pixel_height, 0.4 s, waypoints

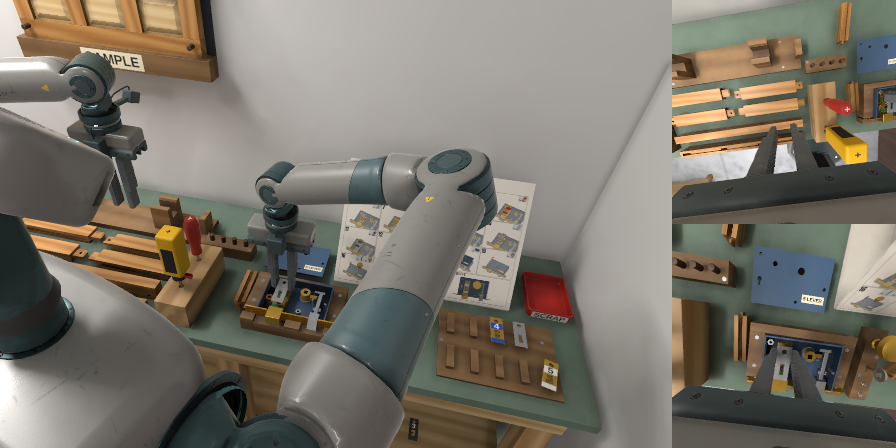R -79 731 680, 0 100 0, 98 0 -21, 26. L -411 574 751, 0 100 -1, 98 0 -21, 24. Base. Camera 805, 3 64 77, 100 -5 0

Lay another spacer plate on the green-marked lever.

R283286059499499501496 B500500500
